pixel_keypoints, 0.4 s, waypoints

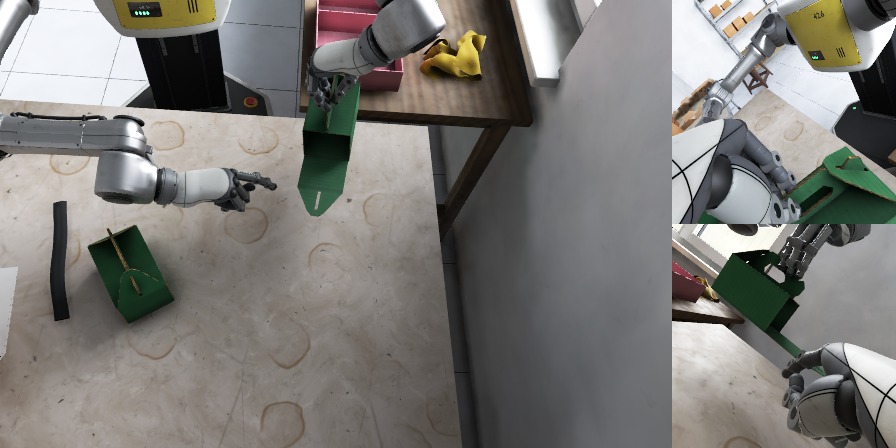R -184 -41 1005, 38 39 84, 91 -29 -29, 0, tips 27 85 101, 31 119 131, 5 44 71, -11 41 64. L -10 -233 934, -10 49 87, 98 21 -1, 0, tips 17 -42 134, 26 -56 136, 6 -56 135, -11 -51 131. Base. Camera 944, 9 -48 -87

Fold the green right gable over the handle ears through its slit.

R372440492404484492412479492t500500501m500500499r500500500 L504202509502283508492279509t501479491i496512494m500507497r500502499 B500500500
